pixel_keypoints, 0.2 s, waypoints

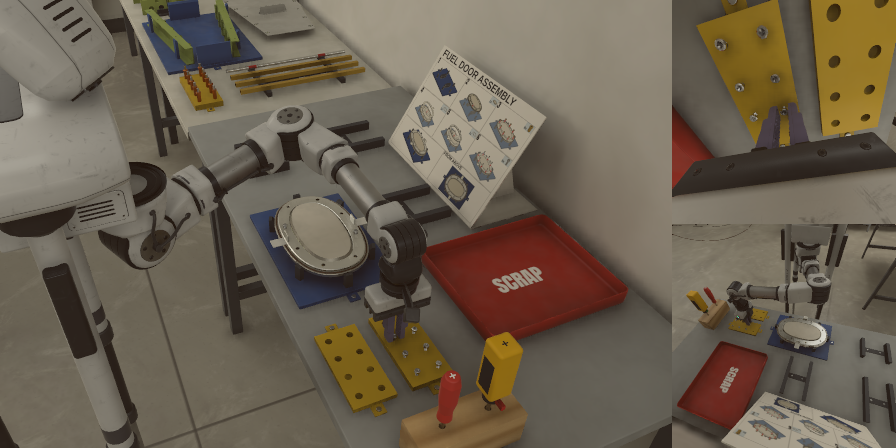R 110 204 1208, 0 79 62, -92 24 -31, 13. Base. Camera 1788, 1 -79 -62

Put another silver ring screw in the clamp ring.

R561591500564656499550663501 B500500500
